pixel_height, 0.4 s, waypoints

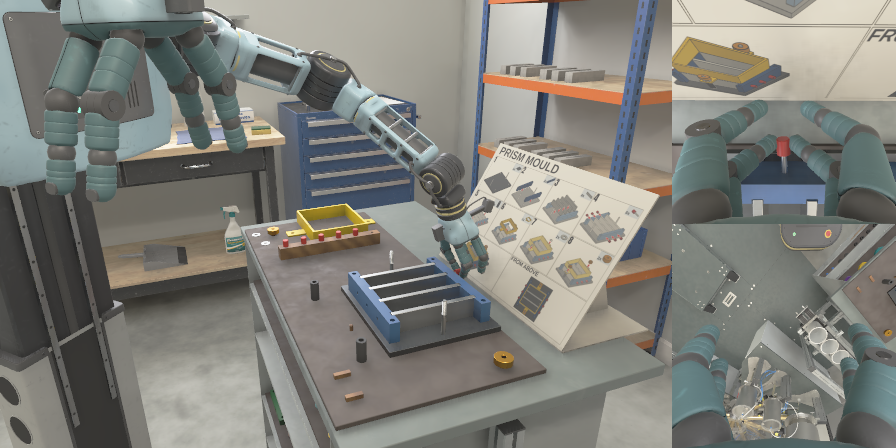R -130 83 361, 0 100 0, 46 0 89, 112, tips 19 -66 131, 19 66 131, -19 66 131, -19 -66 131. L 261 488 969, 30 95 10, 31 0 -95, 28, tips 18 22 131, 19 -22 131, -19 -13 129, -19 12 129. Base. Camera 539, -1 37 93, 100 3 0

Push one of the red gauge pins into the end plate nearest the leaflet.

R158152456 L463267049497500510501m500513495r500487494 B500500500
